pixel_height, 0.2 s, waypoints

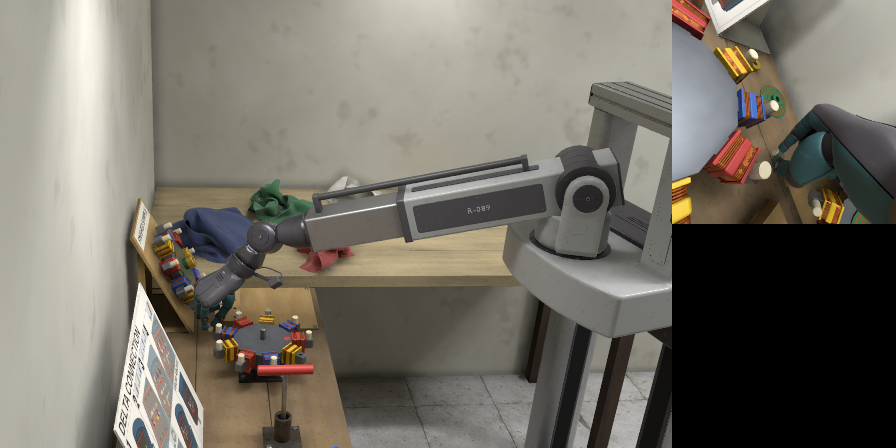R -212 937 1566, -15 97 20, -81 0 -59, 0, tips 15 39 121, 16 62 122, 6 33 79, -8 30 70, -17 31 62. Base. Camera 986, 3 40 92, 100 -7 0

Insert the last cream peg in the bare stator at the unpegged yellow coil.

R213319055500481500501t501505498i501496499m500500499r500500499l501500501 B500500500
